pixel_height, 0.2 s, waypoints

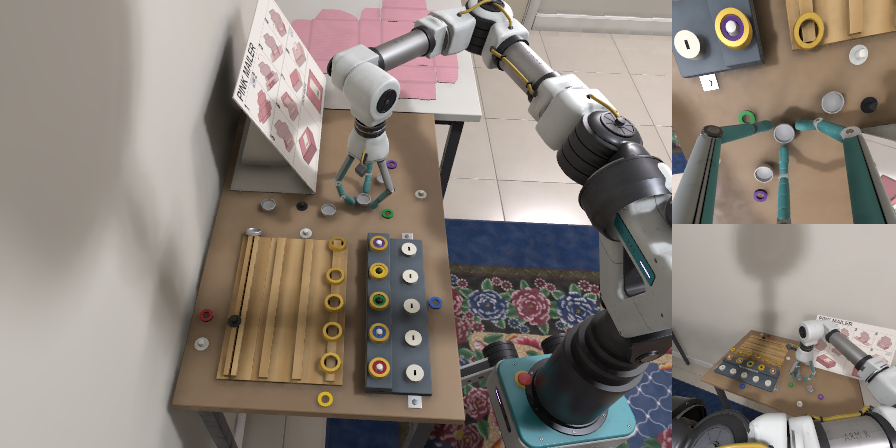R 78 893 774, 0 100 0, -74 0 67, 40, tips 0 -26 199, 23 13 199, -23 13 200. Camera 907, 1 79 62, 100 -2 0

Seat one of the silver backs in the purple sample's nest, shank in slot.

R363197014500500500499t500502500i499499500m502500500
